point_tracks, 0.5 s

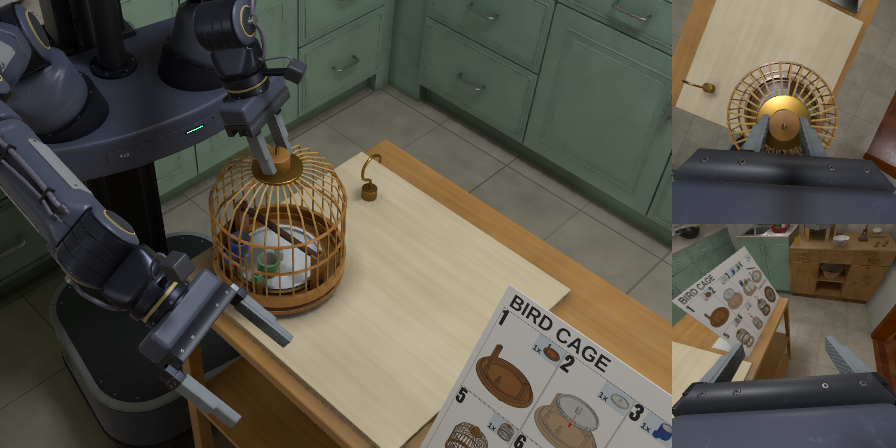R -91 169 962, 77 64 10, -43 62 -65, 110. L -92 -102 1308, 28 78 56, -45 62 -64, 39. Base. Camera 1115, 3 -71 -71
0: (170.5, 306.4, 0.950)
1: (281.7, 332.3, 1.004)
2: (224.3, 417.9, 0.920)
10: (248.7, 88.2, 1.241)
11: (265.3, 167.5, 1.289)
12: (284.3, 145.5, 1.327)
base: (0.000, 0.000, 0.000)

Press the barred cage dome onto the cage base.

0: (170.3, 306.2, 0.950)
1: (281.5, 332.1, 1.004)
2: (224.1, 417.7, 0.920)
10: (248.8, 95.4, 1.250)
11: (271.6, 166.5, 1.311)
12: (278.2, 158.9, 1.324)
